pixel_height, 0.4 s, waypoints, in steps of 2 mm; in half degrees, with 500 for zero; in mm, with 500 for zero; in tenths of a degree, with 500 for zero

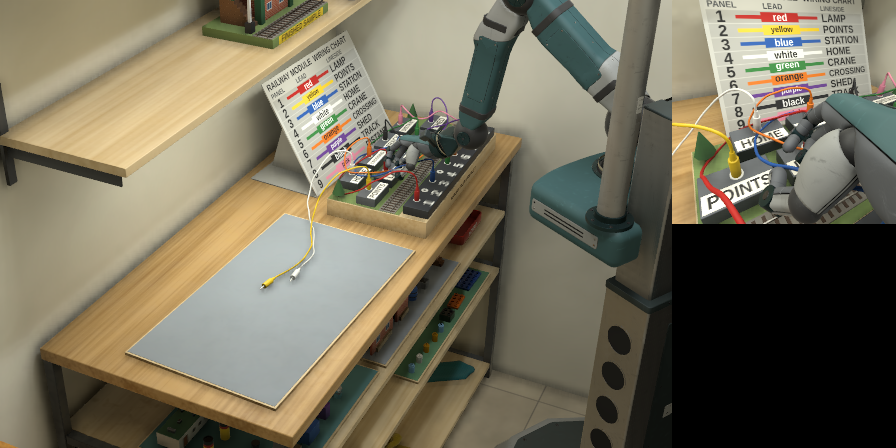R 127 1183 2173, -62 77 -14, -30 -7 95, 11, tips 18 29 106, 18 66 107, 7 44 75. Base. Camera 2102, 0 52 85, 100 0 0

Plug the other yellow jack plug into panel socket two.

R391149489500501500501t500500501i500500500m500500500
